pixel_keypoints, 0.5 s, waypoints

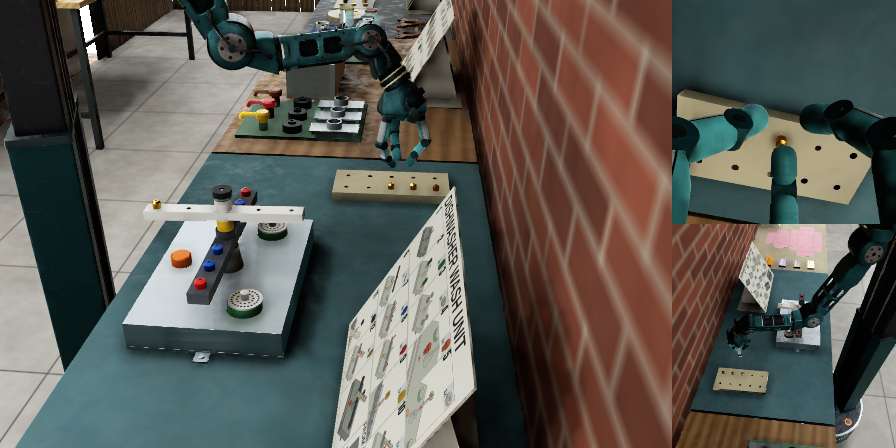R 132 -136 1424, 1 89 45, -94 -15 32, 25, tips 0 -21 152, 18 11 152, -18 11 152. Base. Camera 1504, 0 -87 -49

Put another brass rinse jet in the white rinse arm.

R558324556568404559545401555t500499501i500500500m500501500 B501500500
